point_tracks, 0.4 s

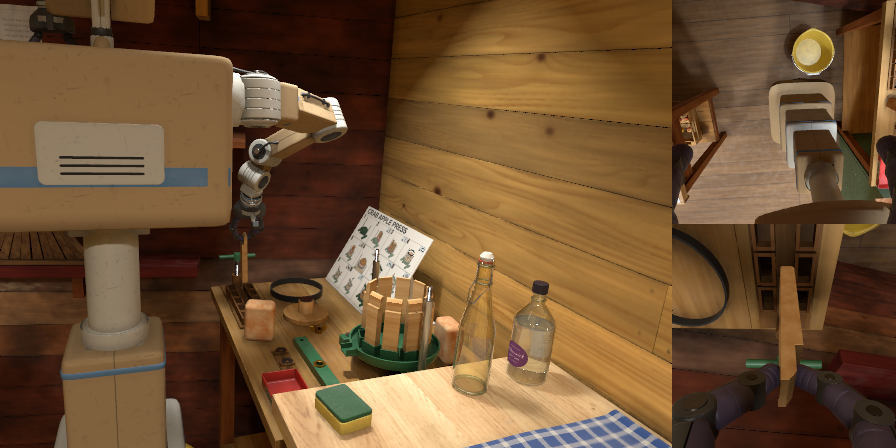R -271 40 1600, -21 72 66, -94 3 -34, 4, tips 0 -9 145, 0 12 146. L -658 -348 1258, -6 97 25, 94 -3 34, 126, tips 0 75 146, 0 -74 147. Base. Camera 1476, 6 -97 -25
0: (248.7, 206.7, 1.520)
1: (248.3, 236.1, 1.604)
2: (240.4, 236.4, 1.596)
3: (0.000, -0.009, 0.145)
4: (0.000, 0.012, 0.146)
10: (51.1, 20.9, 1.228)
11: (88.9, 77.1, 1.283)
12: (19.5, 73.1, 1.233)
13: (0.000, 0.075, 0.146)
14: (0.000, -0.074, 0.147)
base: (0.000, 0.000, 0.000)

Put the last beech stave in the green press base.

0: (270.0, 211.5, 1.439)
1: (268.8, 242.5, 1.522)
2: (261.8, 242.6, 1.516)
3: (0.000, 0.011, 0.135)
4: (0.000, -0.019, 0.129)
10: (51.4, 20.9, 1.228)
11: (89.1, 77.1, 1.283)
12: (19.6, 73.0, 1.234)
